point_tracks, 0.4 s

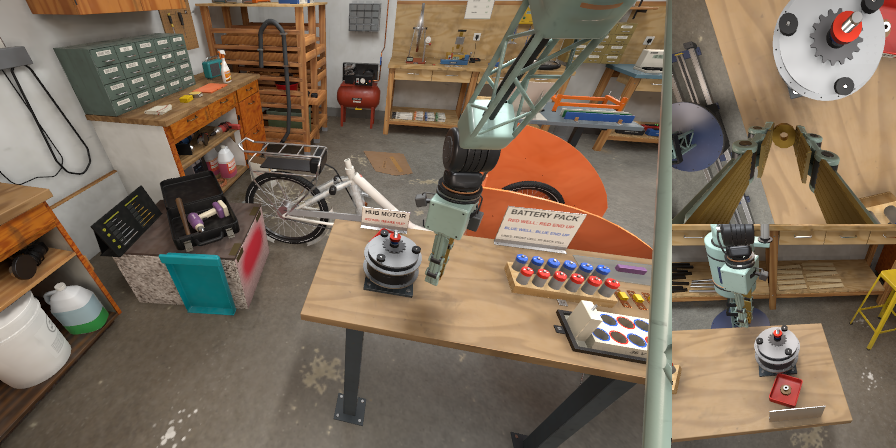R 263 124 797, 0 80 61, 57 -50 65, 32. Base. Camera 732, 0 -80 -60
0: (444.7, 235.1, 0.724)
1: (431.3, 276.4, 0.780)
2: (438.2, 264.5, 0.814)
base: (0.000, 0.000, 0.000)

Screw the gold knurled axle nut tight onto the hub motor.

0: (435.4, 204.8, 0.714)
1: (427.3, 245.8, 0.779)
2: (425.0, 240.7, 0.795)
